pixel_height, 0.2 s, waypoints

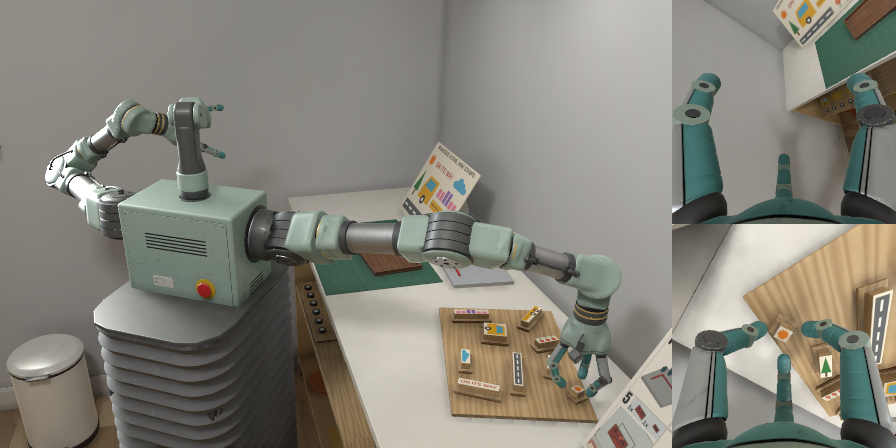R 472 796 1016, 0 100 0, -45 0 89, 46, tips 0 -30 146, 27 16 146, -27 16 146. L -358 481 1727, 74 37 56, 40 43 -81, 142, tips 0 82 147, 71 -41 147, -71 -41 147. Base. Camera 846, -1 40 92, 100 1 0

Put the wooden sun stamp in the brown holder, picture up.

R577385039500500500478t500512500i490494500m510494500 L211135365500500500500 B500500500
